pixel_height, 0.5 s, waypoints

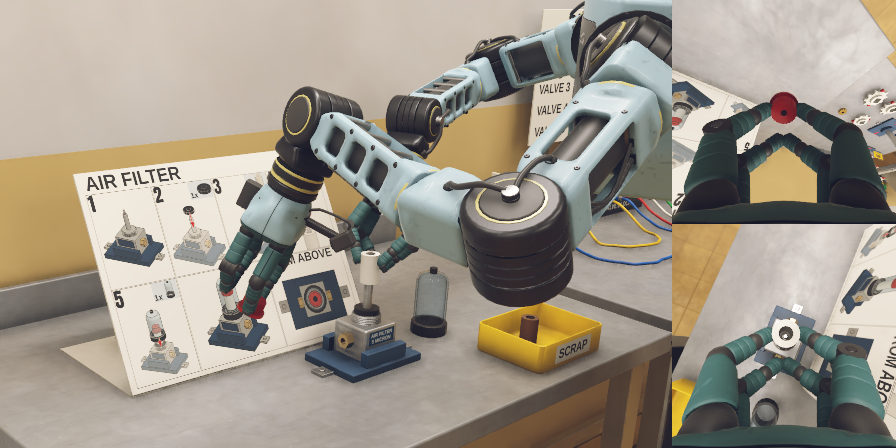R 84 437 1387, -21 86 -47, -91 0 41, 20, tips 18 -16 130, 19 20 131, -19 4 127, -19 -7 127. L -84 398 1114, -37 93 6, -24 -4 -97, 20, tips 18 18 131, 19 -18 131, -19 -6 127, -19 5 127. Base. Camera 585, 2 27 96, 100 -6 0

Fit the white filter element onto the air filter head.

R374270132500500500485t500511497i500478491m500492496r500508496 L241290187500500500485t501486495i498524489m500509496r500490495 B500500500
